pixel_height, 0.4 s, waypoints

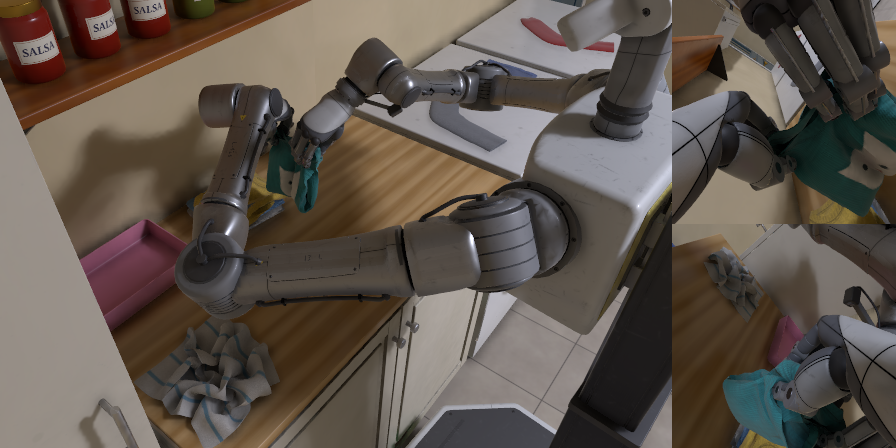R -55 688 972, -31 93 20, -69 -8 -72, 3, tips 18 45 133, 20 64 135, 7 63 135, -11 58 132. L -133 688 1046, -8 92 39, -67 24 -70, 0, tips 18 -47 132, 20 -65 136, 7 -63 135, -11 -56 132. Base. Camera 915, 0 67 75, 100 0 0

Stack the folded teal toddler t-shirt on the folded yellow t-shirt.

R294159227500500498497t504532483i502478490m499488494r500501500 L260139227499500500499t504470484i501525489m499511495r500499500
